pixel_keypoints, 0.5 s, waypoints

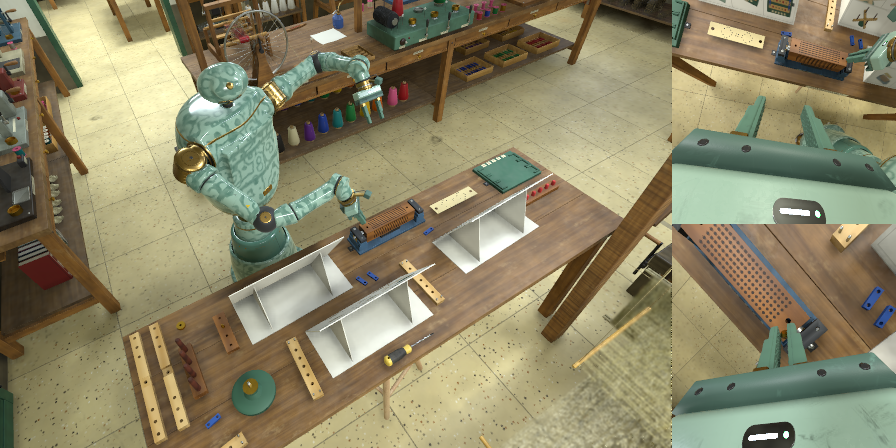R 106 -18 1555, 47 59 66, 1 74 -67, 11. L 162 -437 1610, 34 90 27, -86 42 -30, 50. Base. Camera 1279, -6 -67 -74

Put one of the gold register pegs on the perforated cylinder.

R514465499527491496528495502 L529298500 B500500500
